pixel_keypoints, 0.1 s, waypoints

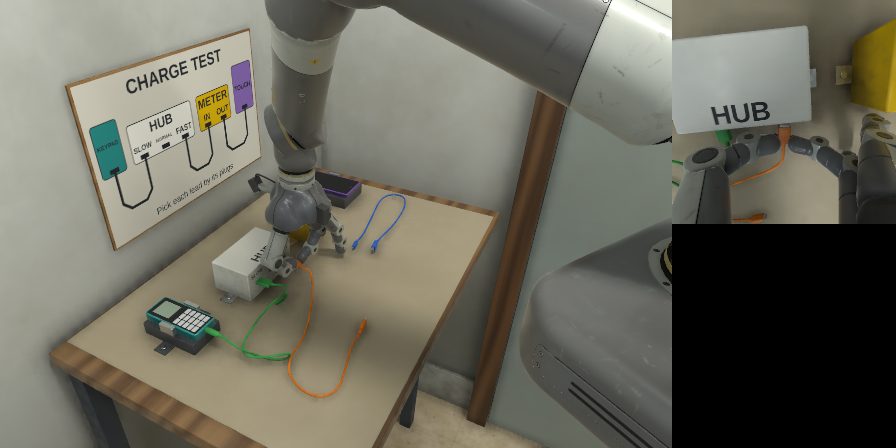R -72 73 925, -4 81 59, 61 -45 66, 8, tips 0 -17 158, 30 108 170, 0 15 160, -30 95 176. Base. Camera 591, 0 -84 -54

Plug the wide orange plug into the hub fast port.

R458476502454560505461553499t500518487i500501499m500474483r500500500 B501500500
